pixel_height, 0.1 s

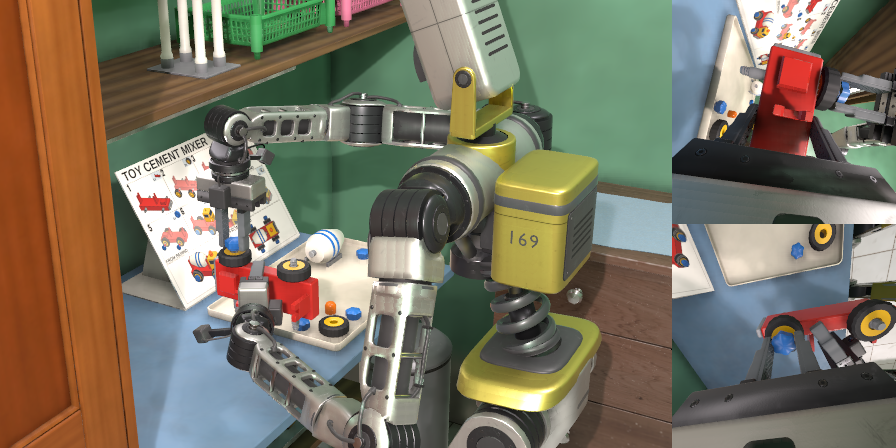R -186 692 1589, 0 100 1, 89 1 -46, 30. L -143 766 1558, 1 0 100, 0 -100 0, 70. Base. Camera 913, -1 38 92, 100 1 0

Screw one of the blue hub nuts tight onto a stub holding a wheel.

R233240222500505500495 L259286148500500500490 B500500500
